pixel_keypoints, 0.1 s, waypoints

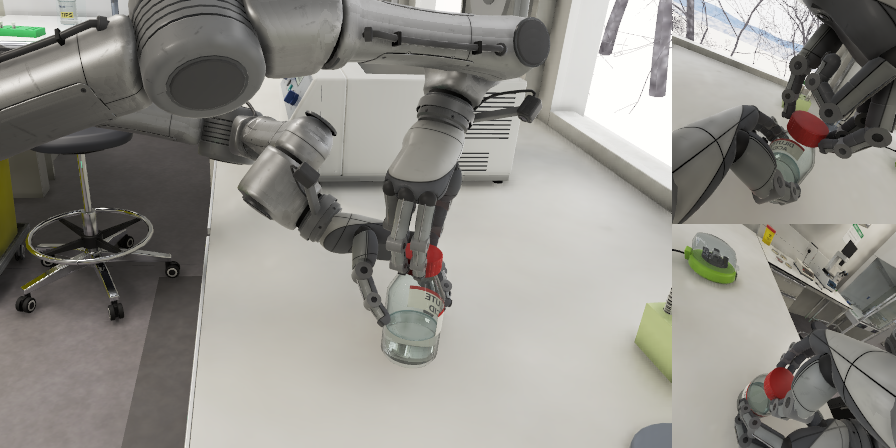R 98 34 735, -5 90 44, -51 36 -78, 44, tips 14 20 134, 27 80 136, 7 81 136, -11 47 60. L 92 98 770, 34 84 -41, -89 15 -42, 64, tips 12 -10 134, 26 -90 136, 7 -90 136, -11 -87 132. Camera 487, 5 -90 -44

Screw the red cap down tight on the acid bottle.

R597397500597527502572562498t500500500i500500500m500501500r500499500 L539495500547631501602609499t500499499i500499500m500499500r500498500
